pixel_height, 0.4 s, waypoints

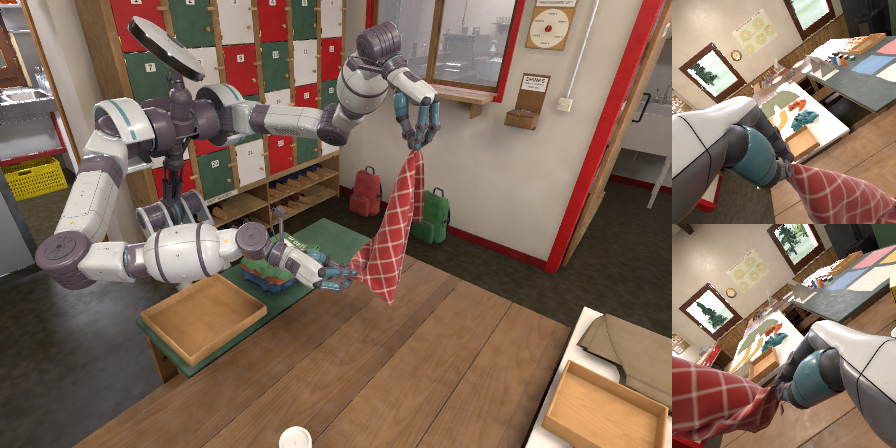R 40 586 754, 89 36 29, 31 1 -95, 0, tips 21 50 154, 29 64 155, 6 61 154. L 195 280 870, 12 98 -12, -70 17 69, 0, tips 22 -48 153, 29 -65 155, 6 -60 154. Base. Camera 902, 1 51 86, 100 -2 0

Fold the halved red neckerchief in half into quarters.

R342258367489504527500t503518494i500487494m500496498 L420153577500498500500t502485495i500512496m500504498 B499499500
